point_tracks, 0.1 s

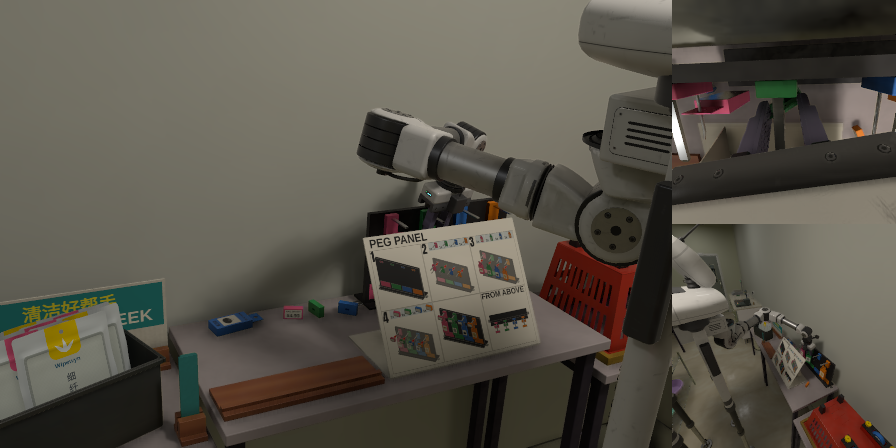R 211 17 1537, -23 82 52, 80 -14 58, 30. Base. Camera 702, 4 -94 -34
0: (449.1, 184.1, 1.475)
1: (423.5, 232.6, 1.523)
2: (440.0, 229.3, 1.551)
base: (0.000, 0.000, 0.000)

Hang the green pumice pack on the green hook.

0: (449.1, 184.2, 1.474)
1: (423.8, 232.5, 1.524)
2: (439.9, 229.5, 1.550)
